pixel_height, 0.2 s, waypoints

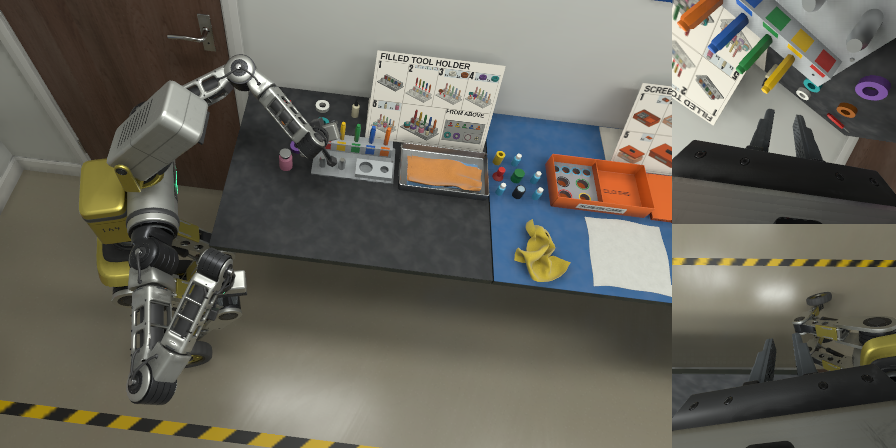R -203 1205 458, 0 100 0, -99 0 -13, 25. L 47 1228 1060, 24 53 81, -91 42 -1, 28. Base. Camera 1387, 5 87 49, 100 -6 0

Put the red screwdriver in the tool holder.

R227299182500498500500 L321122159489488491500 B500500500
